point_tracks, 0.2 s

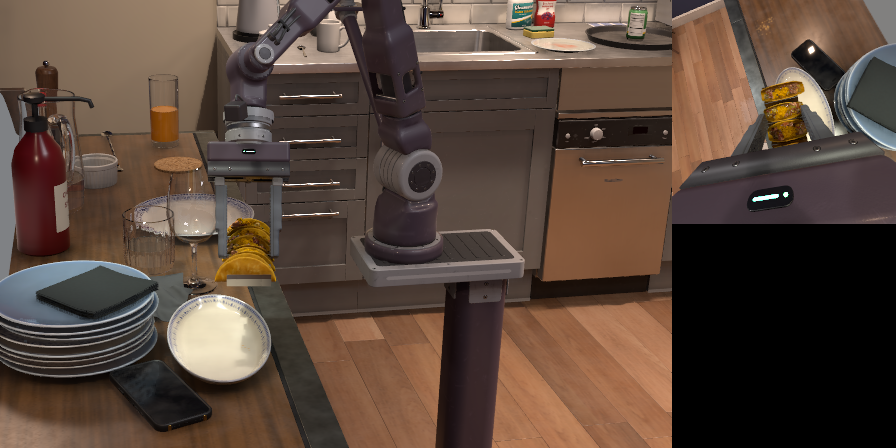R -118 34 1515, 1 99 -15, -100 0 -9, 58. Camera 1656, 3 -94 -35
0: (247.6, 161.1, 1.534)
1: (276.3, 248.0, 1.519)
2: (218.7, 248.0, 1.512)

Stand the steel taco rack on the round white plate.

0: (262.5, 125.5, 1.551)
1: (283.9, 211.6, 1.532)
2: (234.4, 210.2, 1.532)
